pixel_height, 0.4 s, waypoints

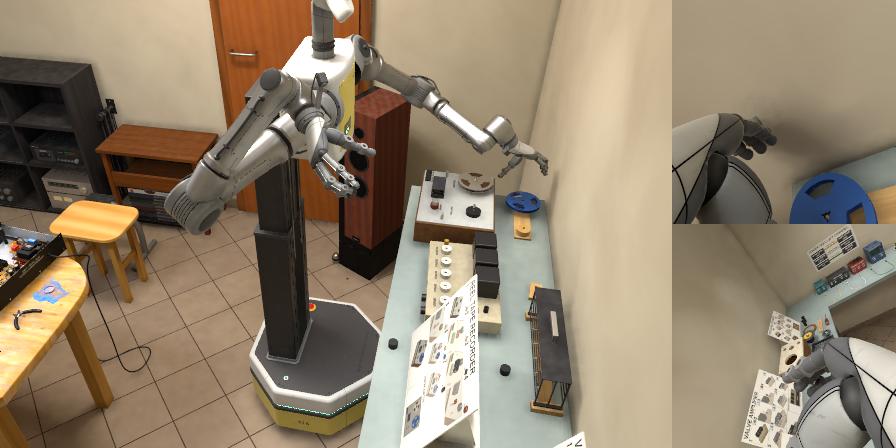R 47 635 1020, 88 39 -28, -37 16 -92, 104, tips 9 -10 133, 25 112 135, 7 113 135, -11 113 131. L 672 1150 1778, 6 100 4, -99 6 -9, 104, tips 7 28 125, 25 -130 124, 7 -130 124, -12 -130 120. Base. Camera 1305, -1 61 79, 100 1 0

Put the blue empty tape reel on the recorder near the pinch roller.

R361167669t500500500 L525192082495472506500t500501499m500501500
